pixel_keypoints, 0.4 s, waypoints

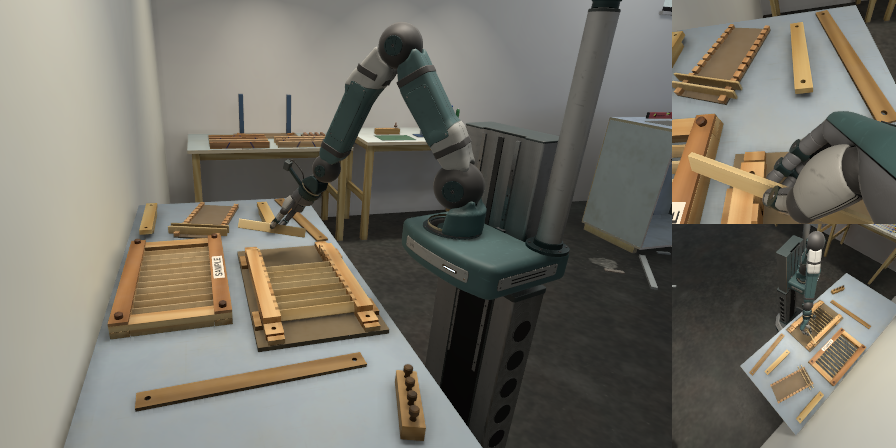R -178 2 1294, -68 73 -7, -1 8 100, 2, tips 15 38 124, 21 55 126, 4 55 125. Base. Camera 617, 5 -93 -37

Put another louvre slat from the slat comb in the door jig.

R467454499438498503439499496t500506498i500495498m501498499 B408493598
